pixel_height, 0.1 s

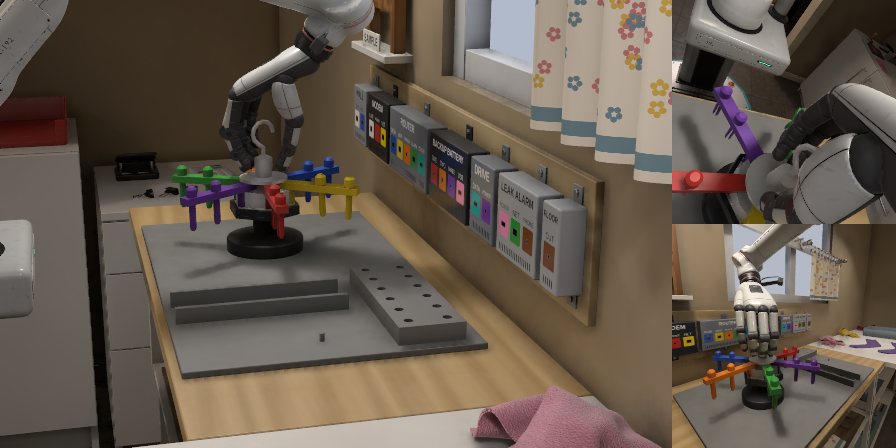R -120 417 1812, 0 100 -1, -97 1 23, 40, tips 21 36 176, 30 97 178, 5 97 178, -18 98 172, -39 100 155. Base. Camera 583, 0 28 96, 100 0 0

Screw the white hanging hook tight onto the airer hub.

R264159165500466500501t500500500i500500500m500500500r500500500l500500500
